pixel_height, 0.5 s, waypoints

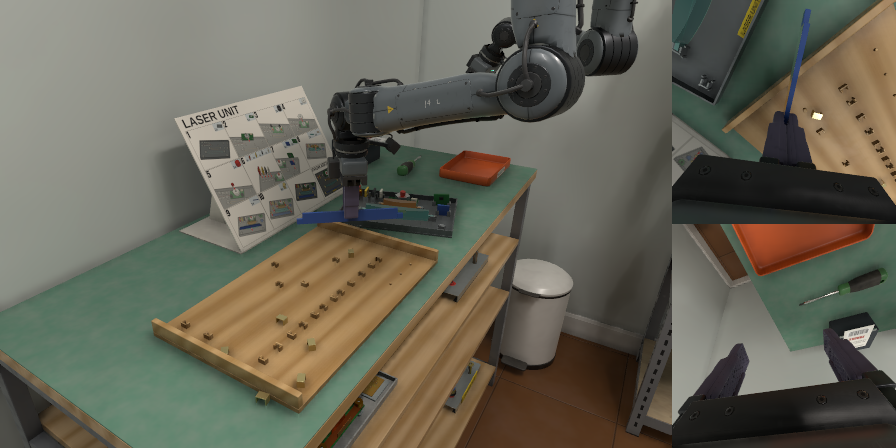R 386 296 1473, -36 88 31, -65 0 -76, 94. L 28 417 917, 0 100 0, 13 0 -99, 4. Base. Camera 499, 0 44 90, 100 0 0

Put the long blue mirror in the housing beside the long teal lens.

R464095203 L389197074501542500496 B500500500
